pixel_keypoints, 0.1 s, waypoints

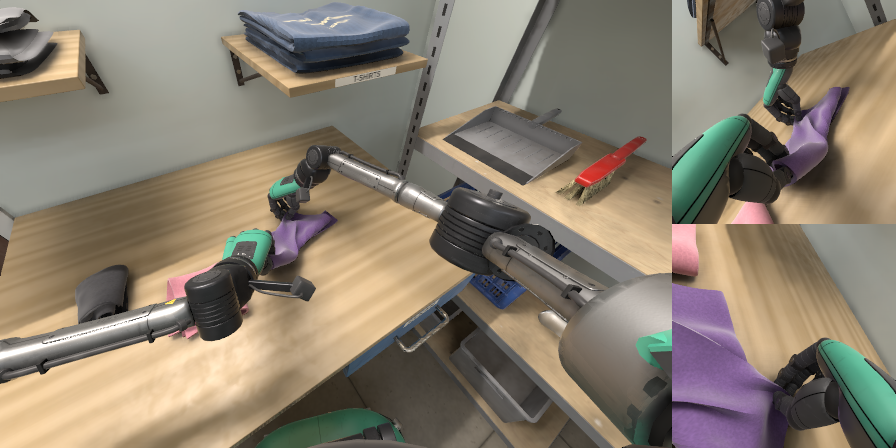R -133 -21 696, -2 66 75, -97 -18 13, 0, tips 16 44 122, 21 59 125, 4 58 125, -12 53 122, -27 55 109. L -137 77 522, -3 41 91, 4 91 -41, 0, tips 14 -47 121, 19 -61 127, 4 -55 125, -13 -51 122, -28 -53 110. Base. Head -12 42. Camera 1319, 2 -67 -74

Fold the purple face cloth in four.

R445428474457483476447481478t503525487i498482493m500492496r500501500l500501500 L417524500t505477488i500521491m501508497r500499500l500499500 B499500500 E499500
